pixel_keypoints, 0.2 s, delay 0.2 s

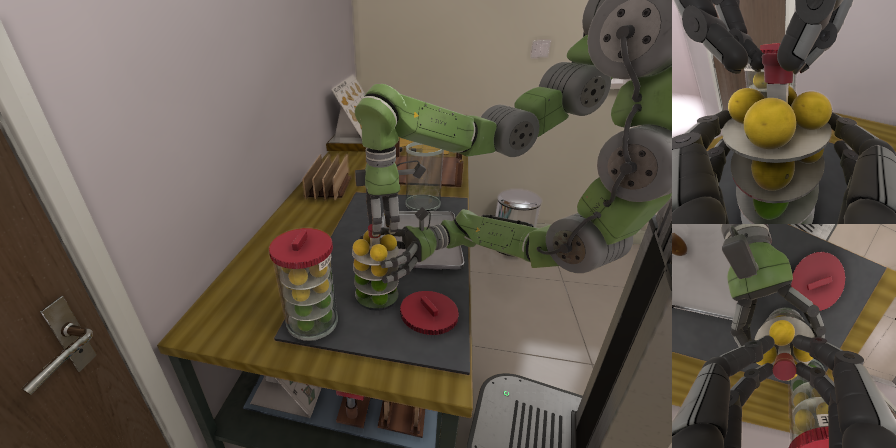R 102 3 832, 8 86 51, 7 50 -86, 19, tips 18 -18 146, 18 18 146, -18 20 147, -18 -20 147. L 90 73 877, -95 25 -21, -31 -45 84, 100, tips 19 51 147, 18 -65 145, -18 -71 147, -18 71 147. Base. Camera 632, -8 -86 -50

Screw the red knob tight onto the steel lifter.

R542429489548497488538511490t500500500i500500500m500487496r500510496 L583525500529529493547564508t500483499i500522503m500500500r500499500
